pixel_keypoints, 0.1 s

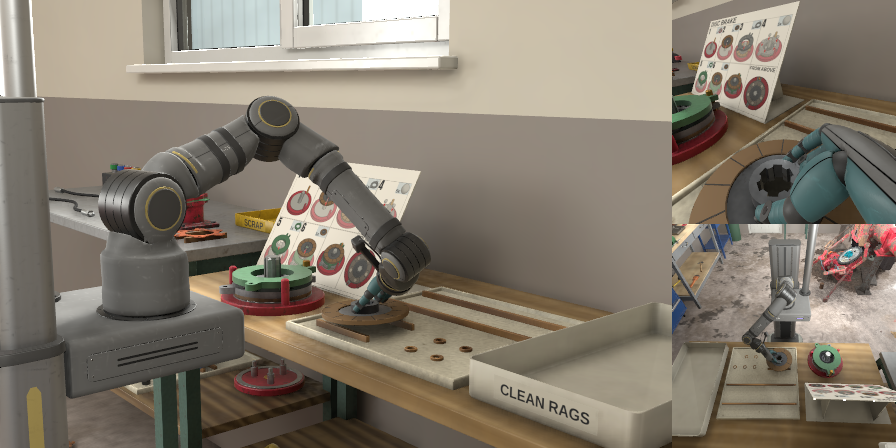R 55 146 1573, -59 62 52, 57 -13 81, 29, tips 11 10 104, 11 67 105, 5 37 54. Base. Camera 460, 0 -99 -17

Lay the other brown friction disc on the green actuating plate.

R568519500522582503532576496t504532491i505468490m500501498 B500500500
